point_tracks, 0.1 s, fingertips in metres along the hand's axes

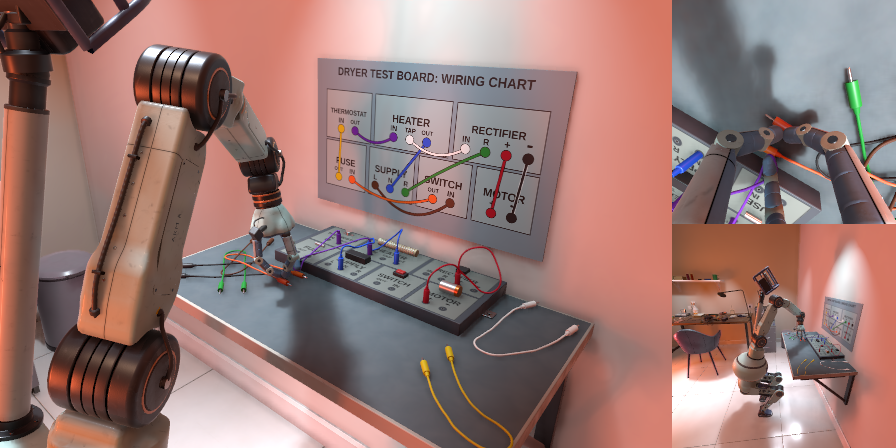R -117 103 1054, 16 95 25, -72 -6 69, 26, tips 0 -10 143, 6 4 142, -45 4 148. Base. Camera 505, 1 -93 -36
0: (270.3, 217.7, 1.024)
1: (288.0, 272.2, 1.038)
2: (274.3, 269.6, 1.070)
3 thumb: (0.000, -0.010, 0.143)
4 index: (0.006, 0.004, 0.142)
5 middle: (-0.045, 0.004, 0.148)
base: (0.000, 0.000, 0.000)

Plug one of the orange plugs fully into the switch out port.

0: (270.9, 223.2, 1.027)
1: (285.2, 278.1, 1.038)
2: (276.1, 276.7, 1.060)
3 thumb: (0.000, -0.009, 0.143)
4 index: (0.006, 0.003, 0.142)
5 middle: (-0.006, 0.004, 0.140)
